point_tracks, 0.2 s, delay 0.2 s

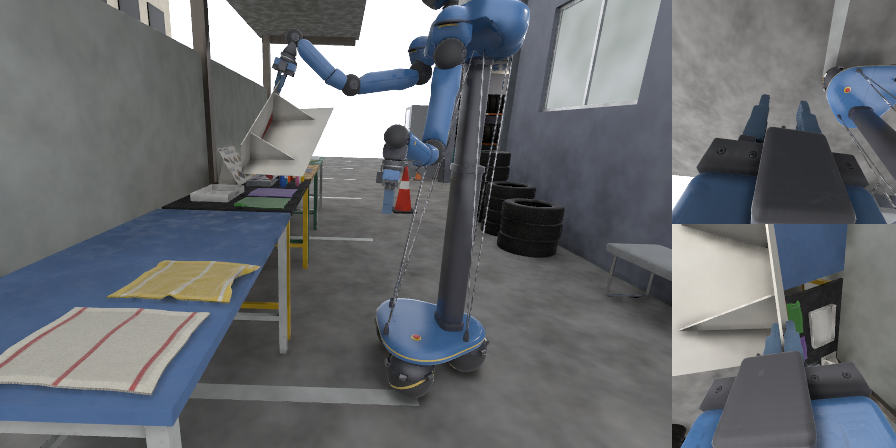R -263 -606 1607, -37 90 25, -93 -37 -5, 7. L 163 -48 1133, -10 98 18, 21 -16 97, 40. Base. Camera 1232, 3 -97 -26
0: (285.4, 61.0, 1.577)
1: (279.4, 89.2, 1.607)
2: (273.7, 86.8, 1.606)
10: (391.4, 169.9, 1.111)
11: (387.2, 206.9, 1.162)
12: (385.9, 209.1, 1.103)
base: (0.000, 0.000, 0.000)

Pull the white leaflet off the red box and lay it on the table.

0: (285.3, 60.5, 1.570)
1: (278.6, 88.5, 1.601)
2: (274.3, 86.7, 1.600)
10: (391.7, 170.8, 1.107)
11: (387.4, 207.9, 1.159)
12: (386.1, 210.3, 1.100)
base: (0.006, 0.060, 0.000)
